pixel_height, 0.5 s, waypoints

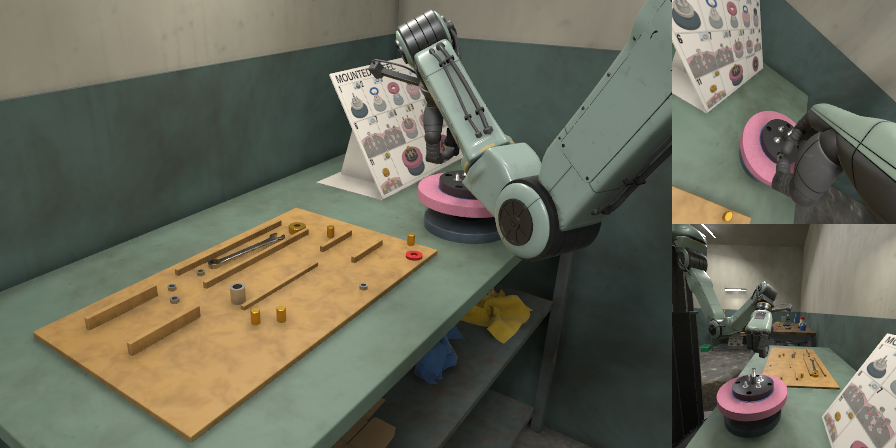R 200 339 1035, 0 100 0, 67 0 74, 1, tips 22 41 129, 24 68 131, 8 53 79, -14 51 70. Base. Camera 493, 0 41 91, 100 0 0

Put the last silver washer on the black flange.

R475163142500539500499t501504498i501497498m500500502r500499502 B500500500
